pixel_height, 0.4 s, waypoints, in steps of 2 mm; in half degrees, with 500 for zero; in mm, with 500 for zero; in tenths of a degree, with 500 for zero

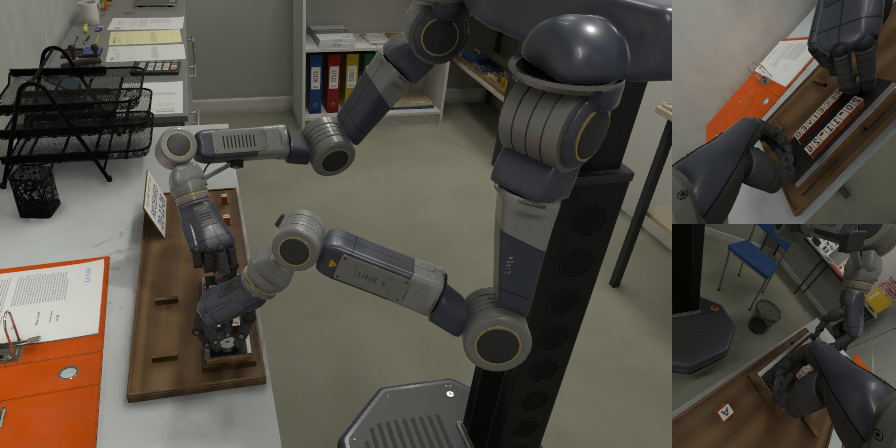R -189 664 868, 0 100 0, 58 0 -82, 16, tips 15 31 124, 24 63 125, 6 62 125, -10 41 58, -21 40 53. L -147 662 691, 0 100 0, 100 0 -2, 16, tips 14 -33 124, 24 -63 125, 6 -64 125, -10 -41 58, -21 -40 53. Base. Camera 1461, 2 54 84, 100 -4 0

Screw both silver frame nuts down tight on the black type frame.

R220272398500600500486t502516495i498492497m500493497r499501498l500500500 L227338399500600500484t502482494i498509497m500511495r500499499l500500499 B500500500
